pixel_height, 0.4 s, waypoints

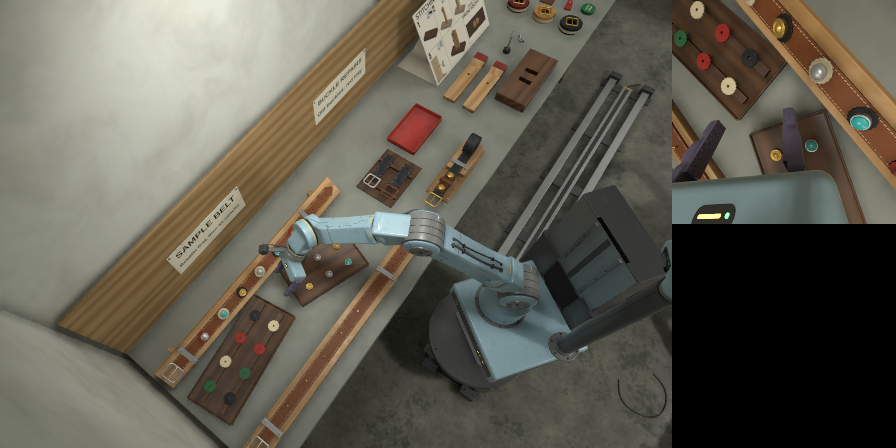R -233 1309 495, -56 77 -31, -40 8 91, 72. Base. Camera 1419, -4 89 44, 100 5 0

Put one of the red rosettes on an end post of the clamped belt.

R257316086496478519500
